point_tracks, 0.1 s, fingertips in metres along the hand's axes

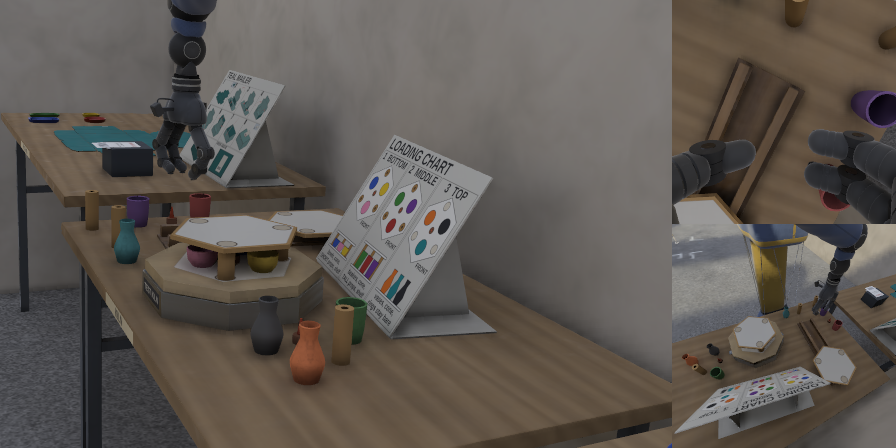R -326 -107 1797, -7 97 24, -70 -22 68, 42, tips 0 -36 161, 15 29 160, -15 29 160. Base. Camera 507, 7 -97 -25
0: (184.4, 117.3, 1.768)
1: (191.2, 175.9, 1.776)
2: (174.6, 170.7, 1.817)
3 thumb: (0.000, -0.036, 0.161)
4 index: (0.015, 0.029, 0.160)
5 middle: (-0.015, 0.029, 0.160)
base: (0.000, 0.000, 0.000)

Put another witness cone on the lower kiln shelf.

0: (178.3, 122.7, 1.818)
1: (185.0, 179.4, 1.829)
2: (169.4, 174.6, 1.866)
3 thumb: (0.000, -0.033, 0.162)
4 index: (0.015, 0.028, 0.160)
5 middle: (-0.015, 0.027, 0.160)
